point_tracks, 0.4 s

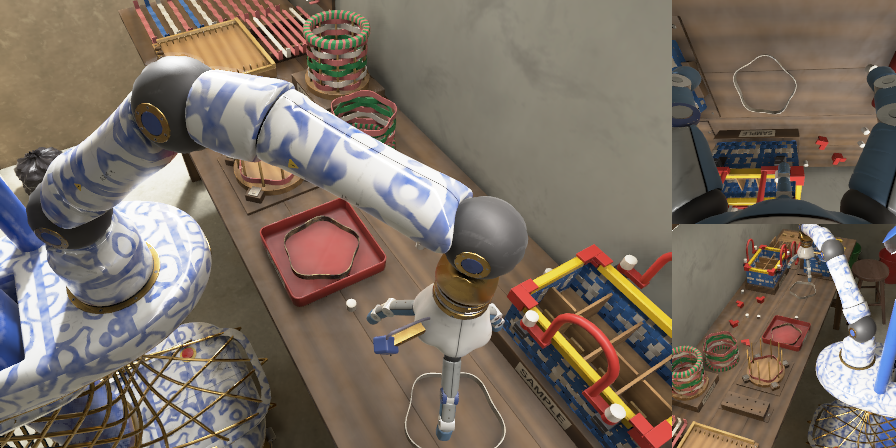R 132 173 611, 0 64 77, 6 -77 64, 142, tips 0 -96 138, 83 48 138, -82 48 138. Base. Camera 757, -1 -63 -77
0: (453.6, 309.3, 0.519)
1: (440.8, 418.7, 0.560)
2: (431.2, 301.0, 0.663)
3: (0.000, -0.096, 0.138)
4: (0.083, 0.048, 0.138)
5: (-0.082, 0.048, 0.138)
base: (0.000, 0.000, 0.000)

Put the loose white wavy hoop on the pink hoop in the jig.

0: (467.7, 370.4, 0.558)
1: (458.6, 469.0, 0.598)
2: (442.0, 350.2, 0.702)
5: (-0.083, 0.048, 0.138)
